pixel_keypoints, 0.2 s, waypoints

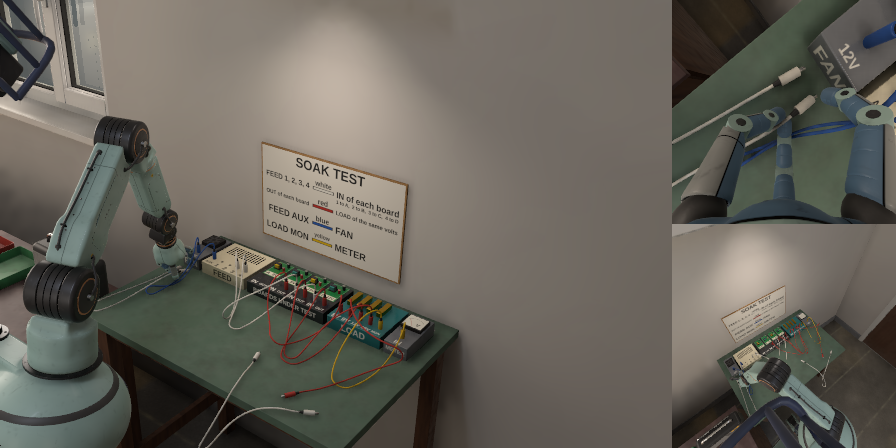R -486 145 2144, -1 64 77, 97 18 -14, 30, tips 0 -7 146, 47 27 147, -6 4 146. Base. Camera 1131, 3 -89 -45

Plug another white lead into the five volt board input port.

R331537497334570499346573499t500501500i500501499m501499499 B500500500
